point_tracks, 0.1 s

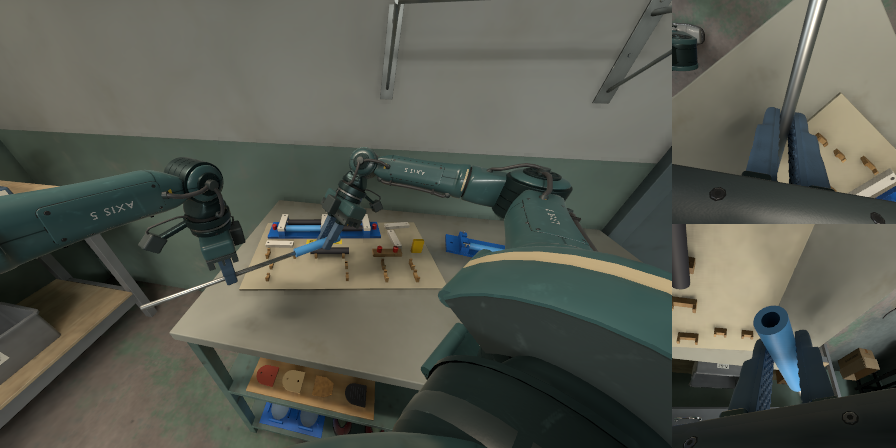R -27 43 554, -45 86 26, 51 48 -71, 20. L -217 105 459, -1 83 56, -51 -48 71, 9. Base. Head -40 34. Camera 1287, 0 -83 -56
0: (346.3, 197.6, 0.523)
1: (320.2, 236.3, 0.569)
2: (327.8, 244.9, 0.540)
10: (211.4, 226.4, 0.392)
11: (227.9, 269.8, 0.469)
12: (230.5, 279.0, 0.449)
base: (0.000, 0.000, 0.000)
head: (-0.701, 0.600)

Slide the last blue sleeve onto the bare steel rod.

0: (340.1, 199.5, 0.516)
1: (315.9, 240.6, 0.554)
2: (319.7, 245.1, 0.540)
10: (211.2, 226.1, 0.391)
11: (228.1, 271.0, 0.466)
12: (229.9, 277.3, 0.451)
head: (-0.700, 0.600)
